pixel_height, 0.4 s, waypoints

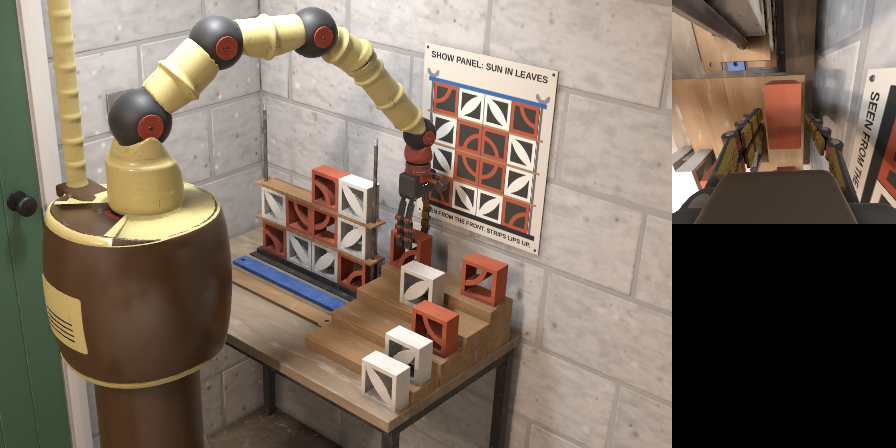R 213 1040 2214, 0 100 0, 68 0 73, 69. Base. Camera 1255, 0 41 91, 100 -1 0

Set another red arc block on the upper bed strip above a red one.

R414235215500500500469 B500500500
